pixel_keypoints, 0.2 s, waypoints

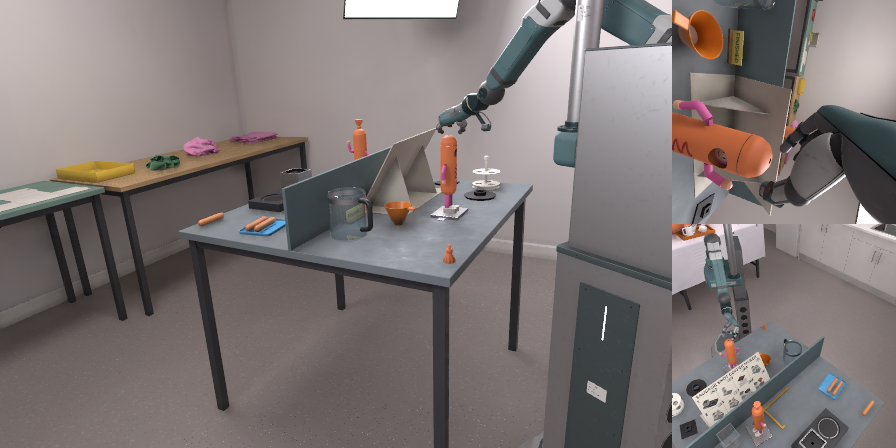R 392 -317 1646, 20 31 93, -97 -4 23, 29, tips 15 16 124, 15 76 125, 6 44 74. Base. Camera 536, -7 -95 -31

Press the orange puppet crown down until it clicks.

R616327502621356501611356500t500509500i500489500m500500499 B500500500
